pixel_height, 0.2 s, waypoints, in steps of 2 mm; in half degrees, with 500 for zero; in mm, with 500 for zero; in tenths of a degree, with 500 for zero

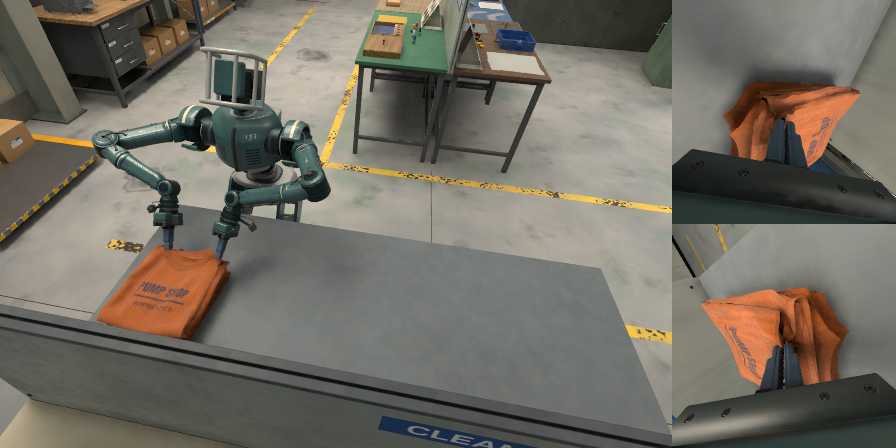R -578 1001 894, -1 74 -67, 18 66 73, 4. L -386 997 850, -30 74 -60, -19 -66 -73, 2. Base. Camera 1906, 2 70 72, 100 -3 0

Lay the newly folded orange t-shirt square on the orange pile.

R168244453498500501502 L219253454499500500498 B500500500
